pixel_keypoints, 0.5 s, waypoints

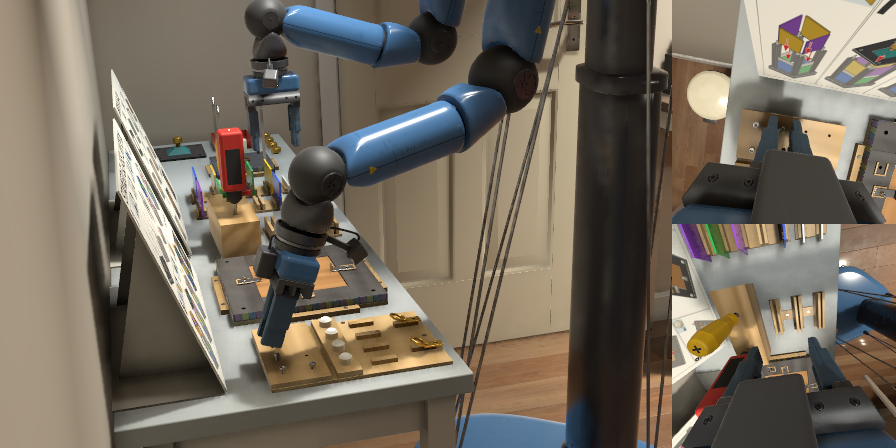R -112 -152 1684, 5 94 33, 96 -13 23, 64. L -86 146 1221, -28 93 23, -23 -30 92, 18. Base. Camera 585, -5 -94 -33

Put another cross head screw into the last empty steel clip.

R434279500 L460558506433671507438691504 B500500500
